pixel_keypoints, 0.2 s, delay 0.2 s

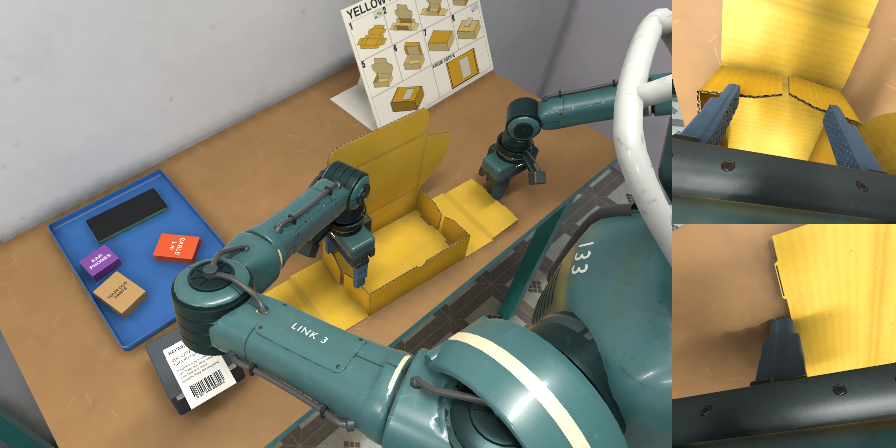R 348 -66 1151, 1 61 79, -83 44 -33, 0. L 16 71 967, 1 62 78, -55 -65 52, 80. Base. Camera 879, -1 -63 -78

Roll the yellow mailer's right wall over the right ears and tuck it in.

R673384487664442488655450486 L507503513492535513523594510 B500500500
